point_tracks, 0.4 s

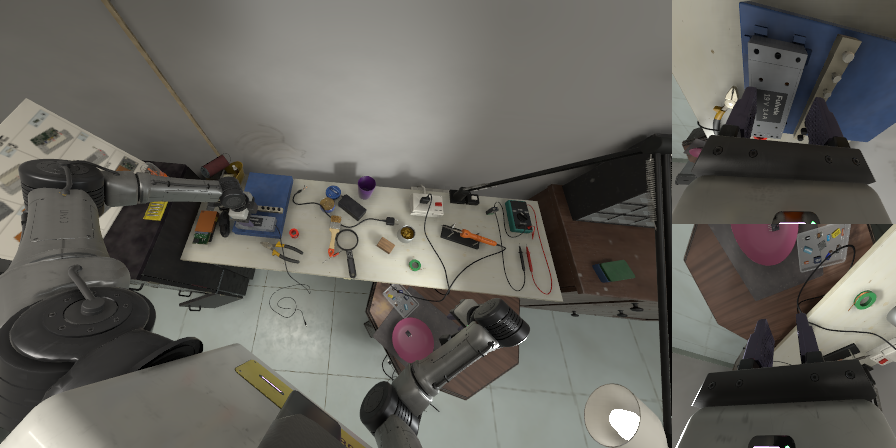R 353 275 642, 0 38 93, -61 -73 30, 30. L -329 -33 855, 0 38 93, 10 -92 37, 62. Base. Head 32 68. Camera 867, 0 -38 -93
0: (484.2, 320.0, 0.531)
1: (465.2, 326.7, 0.634)
2: (451.6, 311.6, 0.649)
10: (236.1, 199.5, 0.744)
11: (251.5, 204.8, 0.870)
12: (246.2, 224.3, 0.839)
base: (0.000, 0.000, 0.000)
head: (0.559, 1.186)

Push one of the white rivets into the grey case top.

0: (484.1, 320.1, 0.531)
1: (465.1, 326.7, 0.634)
2: (451.5, 311.6, 0.649)
10: (223.2, 186.9, 0.760)
11: (238.6, 198.8, 0.878)
12: (236.0, 207.6, 0.864)
head: (0.556, 1.185)
